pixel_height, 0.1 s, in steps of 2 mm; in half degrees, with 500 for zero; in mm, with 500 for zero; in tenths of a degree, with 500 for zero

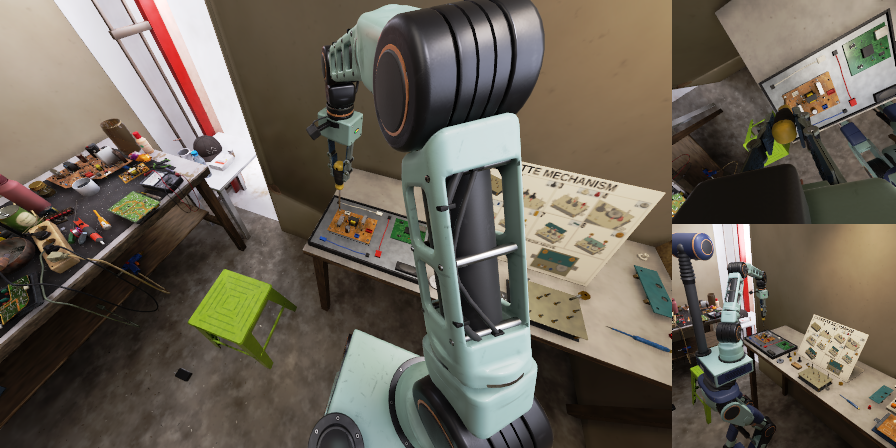R 13 449 533, 2 100 3, 82 0 -57, 31. Base. Camera 1462, 0 80 60, 100 0 0

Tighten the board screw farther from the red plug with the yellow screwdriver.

R339171507500443500491 B500500500
